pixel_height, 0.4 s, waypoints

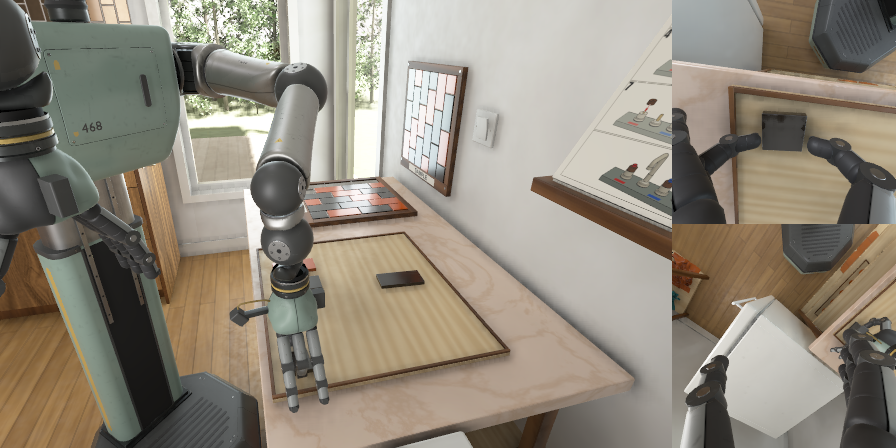R -268 231 314, 0 100 0, 51 0 86, 126, tips 0 -75 145, 23 74 147, 0 74 147, -23 74 147. L -71 495 491, 0 100 1, -29 -1 96, 47, tips 0 33 129, 23 -102 129, 0 -31 131, -23 -103 129. Base. Camera 520, 0 44 90, 100 0 0

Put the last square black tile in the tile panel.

R070293290 L295359019499499500505t500502503i500500500m500497504r500500500 B500500500
